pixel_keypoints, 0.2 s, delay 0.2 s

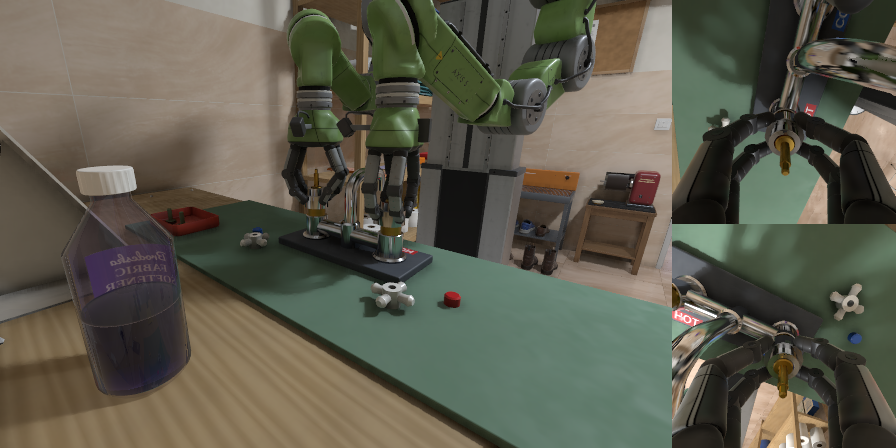R -36 -52 595, 0 95 30, -97 -7 23, 21, tips 19 -18 145, 18 18 145, -18 17 145, -18 -18 145. L 85 -20 494, 0 96 30, 48 -26 84, 19, tips 20 18 145, 18 -18 145, -18 -17 145, -18 18 145. Base. Camera 228, 0 -95 -30

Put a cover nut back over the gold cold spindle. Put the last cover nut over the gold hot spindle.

R478357502486459505473457499t498523489i503466481m503468483r503534481 L558360502557479489552485515t499478489i503533482m503533482r503465480 B500500500
